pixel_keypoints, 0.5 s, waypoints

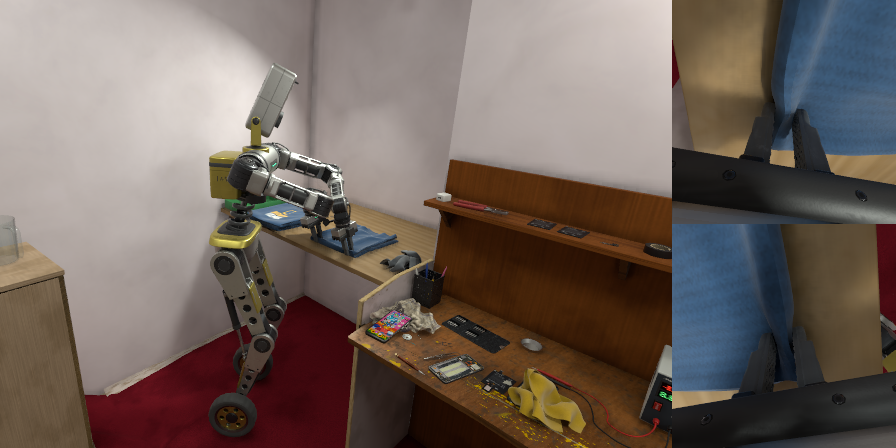R -81 66 1817, 22 92 34, -70 39 -60, 18. L 56 116 1696, 21 92 34, 70 -39 61, 19. Base. Camera 1492, 6 -95 -32

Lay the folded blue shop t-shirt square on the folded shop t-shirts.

R475485500484518500480521505 L506502500515537501511541506 B500500500
